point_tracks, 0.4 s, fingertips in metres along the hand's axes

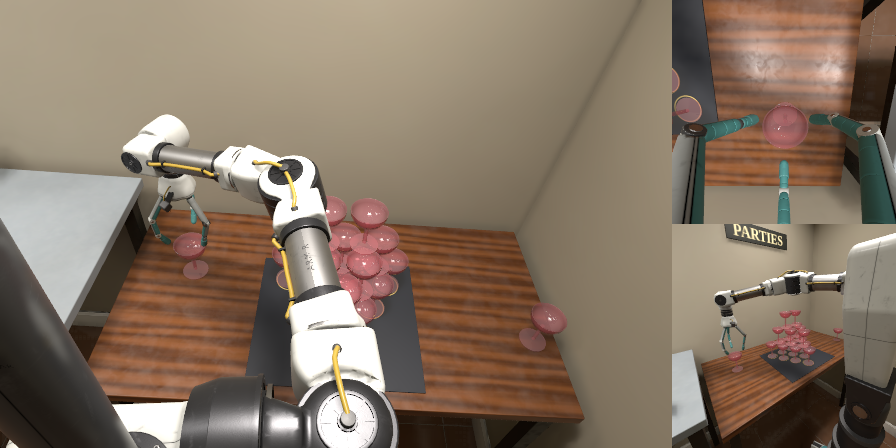R -377 26 1114, -7 71 70, -85 -41 33, 88, tips 0 -50 199, 44 25 199, -44 25 200. Base. Camera 1733, 7 -71 -70
0: (179.0, 197.9, 1.031)
1: (203.3, 242.1, 1.097)
2: (172.0, 224.7, 1.132)
3 thumb: (0.000, -0.050, 0.199)
4 index: (0.044, 0.025, 0.199)
5 middle: (-0.044, 0.025, 0.200)
base: (0.000, 0.000, 0.000)

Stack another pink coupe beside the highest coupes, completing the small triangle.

0: (179.1, 202.3, 1.040)
1: (203.3, 245.8, 1.106)
2: (172.0, 228.2, 1.141)
